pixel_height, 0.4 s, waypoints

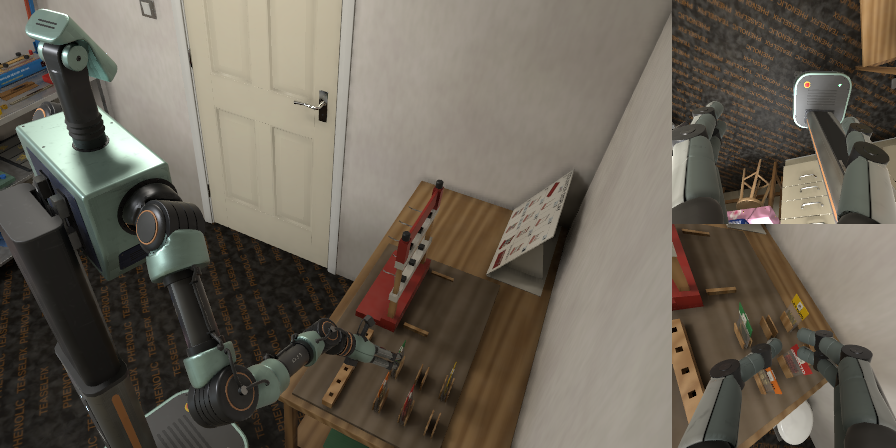R 193 1121 769, 77 60 22, 53 -41 -75, 16, tips 0 -11 146, 12 22 147, -12 22 147. L -497 1143 1195, -3 100 3, 67 4 -75, 126, tips 0 75 145, 12 -74 147, -12 -74 147. Base. Camera 1329, 3 66 75, 100 -5 0

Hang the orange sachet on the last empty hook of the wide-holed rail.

R391355203500501501501t500500501i500500500m500500500 L162237185500500501500 B502499501
